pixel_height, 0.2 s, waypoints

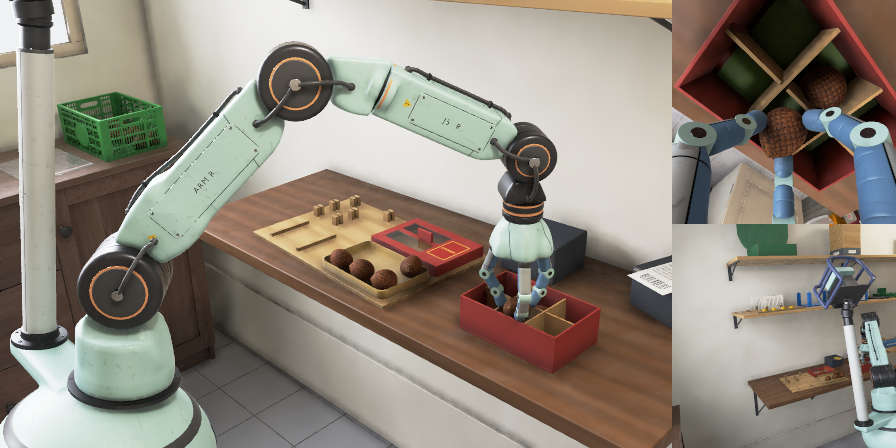R 256 602 1006, 0 100 0, 83 0 -56, 37, tips 0 -25 147, 23 13 147, -24 14 146. Base. Camera 675, -2 41 91, 100 5 0

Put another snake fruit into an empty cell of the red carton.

R517301075500500500485t500502500i497498500m502499500 B500500500
